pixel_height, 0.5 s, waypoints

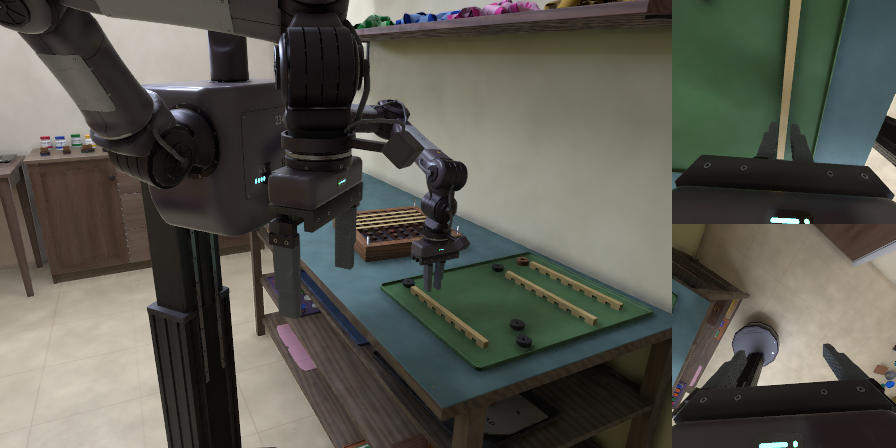R -16 219 444, 0 100 0, -44 0 -90, 110. L 243 544 1066, 0 100 0, -91 0 -42, 18. Base. Camera 608, 0 34 94, 100 0 0

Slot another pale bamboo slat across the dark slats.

R319277389500500500500 L430295032500500500500 B500500500
